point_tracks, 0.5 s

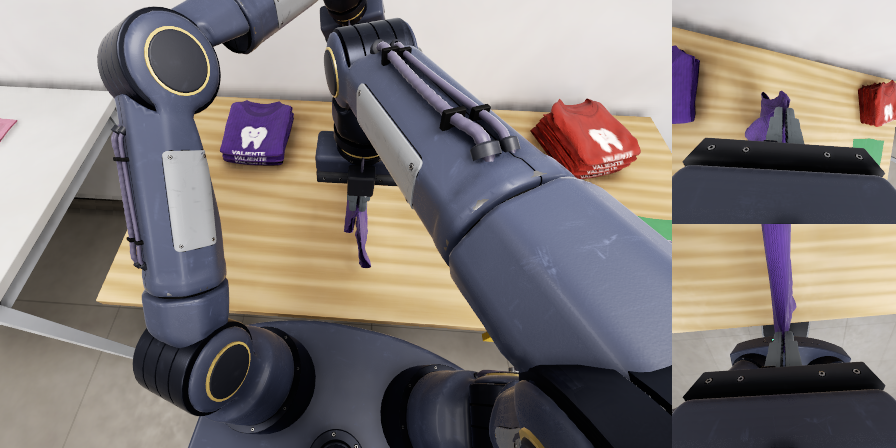R 33 -33 492, 1 50 87, 100 6 -4, 3. L 59 -358 678, 30 11 95, 95 -9 -29, 4. Base. Head 12 60. Camera 1546, 0 -50 -87
0: (362.2, 144.4, 0.388)
1: (349.2, 200.4, 0.493)
2: (364.7, 201.3, 0.492)
10: (348.5, 8.3, 0.564)
11: (369.1, 49.4, 0.675)
12: (357.6, 52.2, 0.682)
base: (0.000, 0.000, 0.000)
head: (0.209, 1.046)

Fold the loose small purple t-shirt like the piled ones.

0: (355.4, 122.9, 0.357)
1: (343.9, 187.7, 0.461)
2: (358.6, 188.5, 0.460)
10: (340.6, -12.3, 0.533)
11: (366.6, 31.8, 0.641)
12: (353.9, 35.9, 0.650)
